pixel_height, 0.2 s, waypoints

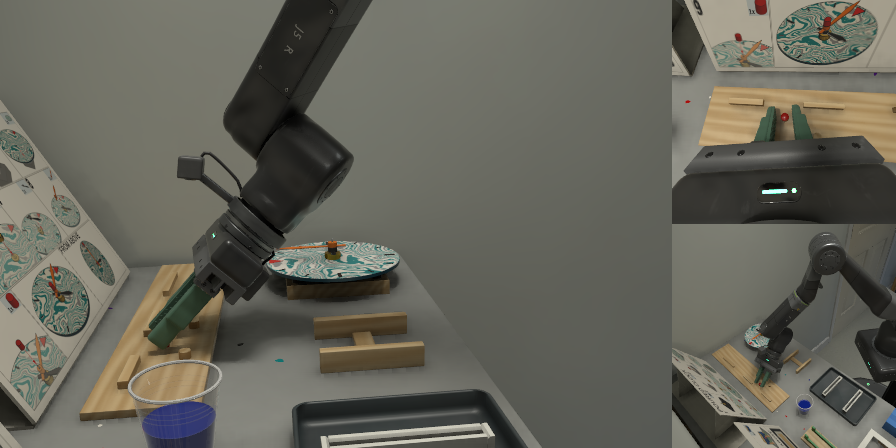R -183 248 616, -68 71 -17, -24 0 97, 22. Camera 275, -1 23 97, 100 3 0

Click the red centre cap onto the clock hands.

R163327027500500500478
